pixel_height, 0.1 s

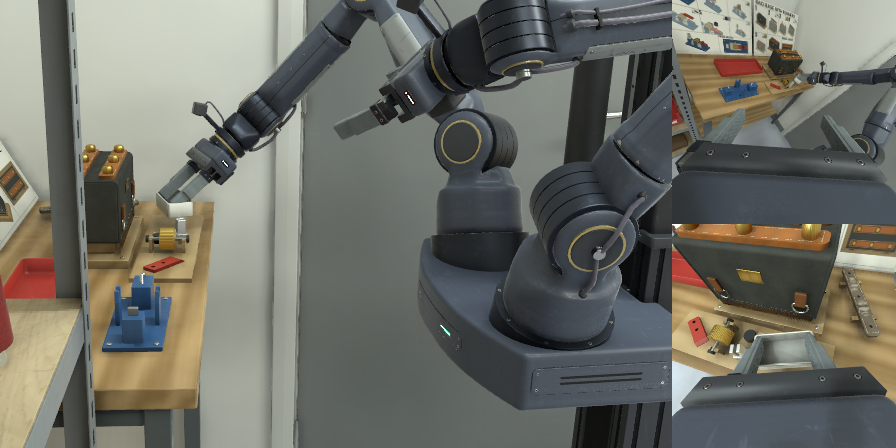R -283 481 1643, -69 64 -33, -43 0 90, 60. L 51 197 1099, -60 45 66, 53 -40 75, 110. Base. Camera 551, 1 30 95, 100 -3 0

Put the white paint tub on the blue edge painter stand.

R171181102500501499506 L372101354500500500500 B500500500
